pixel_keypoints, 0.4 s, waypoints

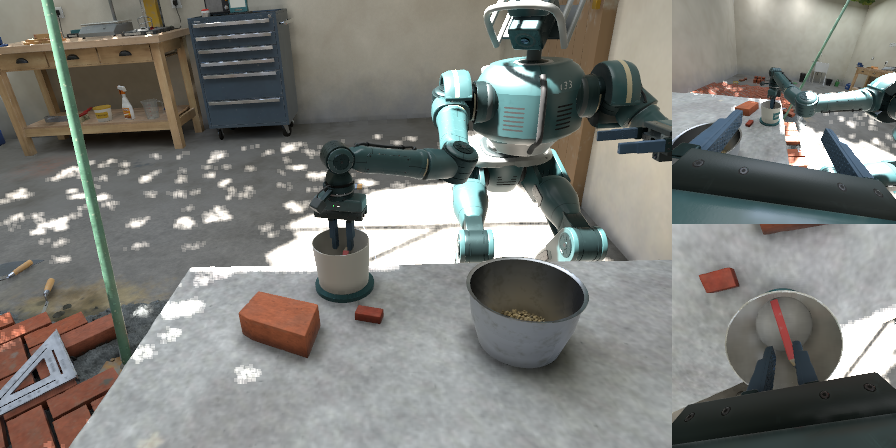R 16 45 1070, 7 89 45, -94 -9 32, 25. L 551 -164 919, -98 5 22, 18 -36 91, 110. Camera 640, -8 -89 -46

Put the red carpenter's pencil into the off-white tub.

R503411481518490468491487475 L842367500
